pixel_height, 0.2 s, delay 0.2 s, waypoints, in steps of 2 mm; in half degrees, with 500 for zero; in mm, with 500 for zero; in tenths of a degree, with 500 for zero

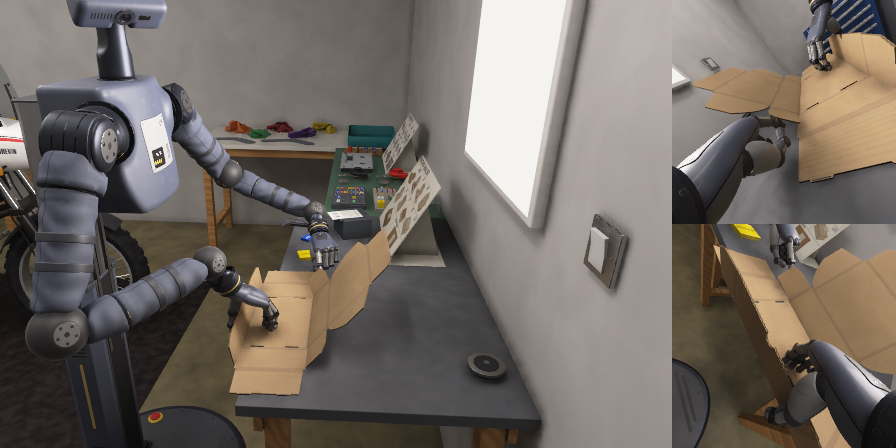R -197 666 989, -5 100 -5, 83 7 56, 70, tips 15 5 124, 21 90 125, 4 89 125, -12 89 122, -28 91 108. L -31 678 1277, 10 92 -37, -23 38 90, 0, tips 33 -78 95, 29 -110 122, 6 -40 64, -10 -37 59, -21 -37 55. Base. Camera 1487, 1 37 93, 100 -2 0

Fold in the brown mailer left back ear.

R248330405498501505502t500500500i500500500m501507502r500500500l500499500 L305269420525483510500t500500500i500500500m500499500r500499500l500501500 B500500499
